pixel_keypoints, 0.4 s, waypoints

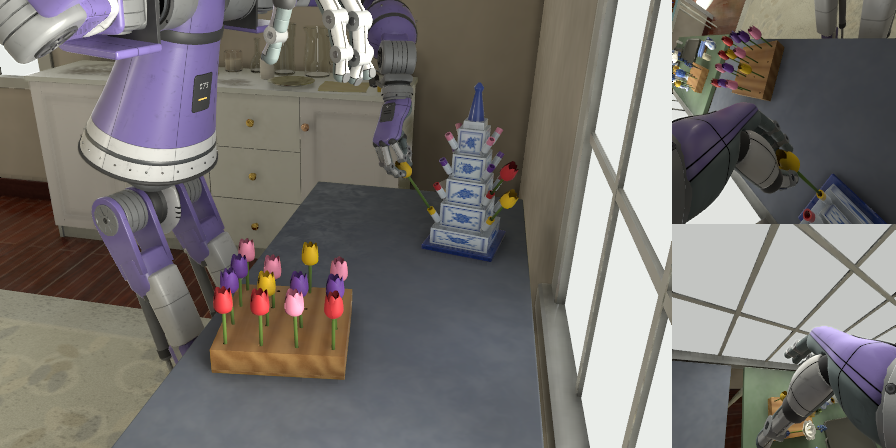R -21 -151 582, -1 92 40, 73 28 -62, 96, tips 15 -12 123, 21 106 124, 4 106 125, -13 107 122. L 139 -120 1331, 43 79 43, 56 -61 56, 22, tips 15 -28 125, 24 -65 126, 6 -64 125, -10 -40 64. Base. Camera 622, 1 -92 -40

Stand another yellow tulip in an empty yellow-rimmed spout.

R475093499434243499523265500 L544343503571409502562423505t500499500i500500500m500501500r500500500 B500500500
